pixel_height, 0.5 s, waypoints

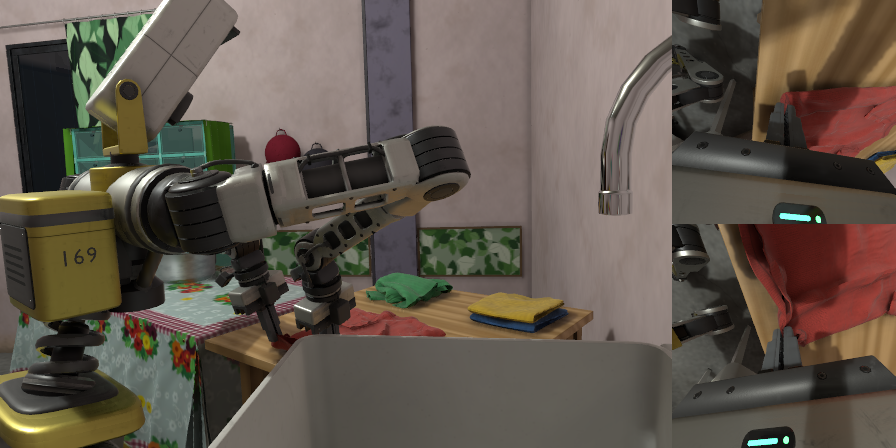R -23 355 974, 8 96 26, 67 -25 70, 3. L -143 355 1084, 25 96 10, 67 -25 70, 3. Base. Camera 400, -1 12 99, 100 5 0

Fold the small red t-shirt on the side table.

R327360030500500500498 L269342030500500500497 B500500500
